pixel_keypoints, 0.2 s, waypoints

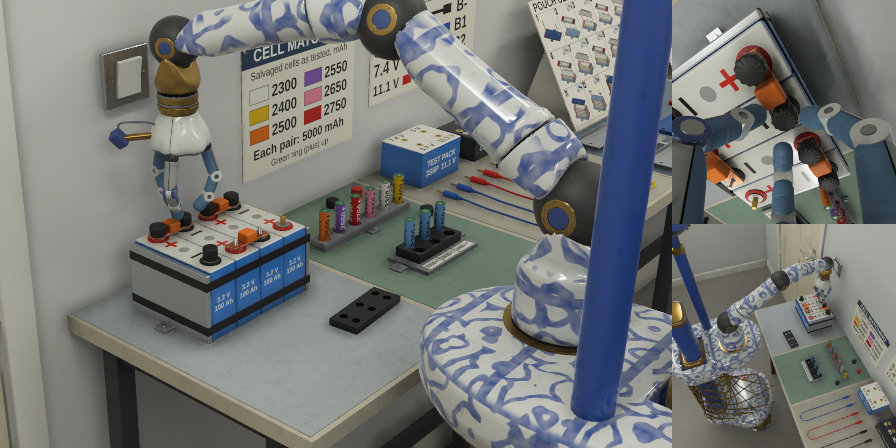R -232 -31 1694, -2 90 43, 17 -42 89, 31, tips 0 -25 147, 19 12 147, -21 11 147. Base. Camera 853, 2 -90 -43

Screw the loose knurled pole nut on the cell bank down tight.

R344356500349476502345458499t500502500i501500500m501500500 B500500500
